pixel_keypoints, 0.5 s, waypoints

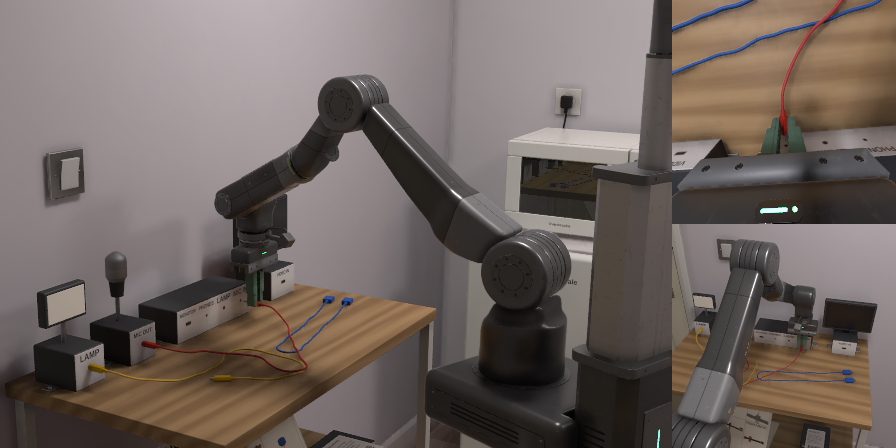R -173 161 2069, -1 97 22, -50 19 -85, 10. Base. Camera 667, 1 -97 -22

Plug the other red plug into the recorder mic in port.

R417530501420609499415613503 B500500500
